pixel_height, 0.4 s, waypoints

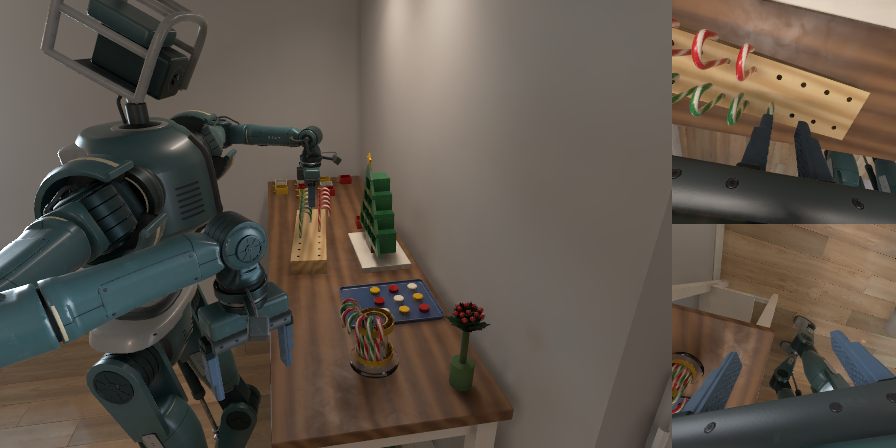R -129 438 483, 1 100 0, -80 0 -60, 96. L -92 495 1316, -4 100 0, 11 1 -99, 25. Base. Camera 679, -1 40 92, 100 3 0

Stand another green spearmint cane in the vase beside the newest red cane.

R253371240500500500500 L310201175501508501500
